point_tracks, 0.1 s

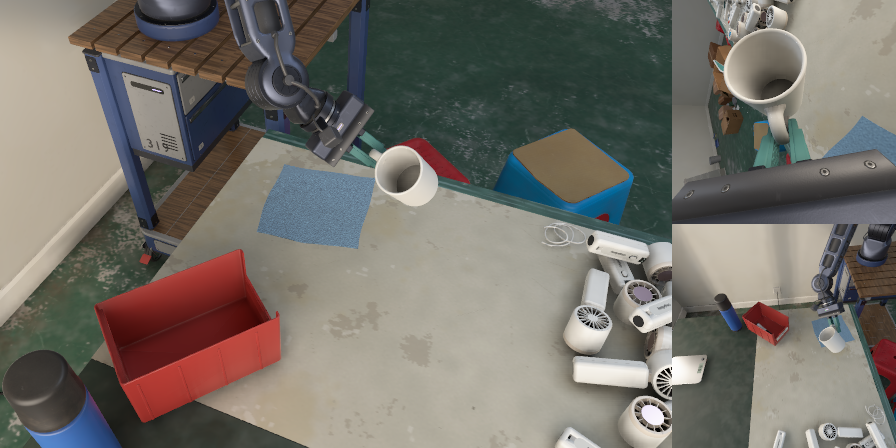R 78 -108 1030, 75 48 45, -58 80 12, 14. Camera 873, 1 -68 -73
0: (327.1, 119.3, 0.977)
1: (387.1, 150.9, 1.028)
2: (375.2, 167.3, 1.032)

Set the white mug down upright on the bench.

0: (349.6, 117.4, 0.999)
1: (400.1, 156.2, 1.057)
2: (393.9, 165.5, 1.054)
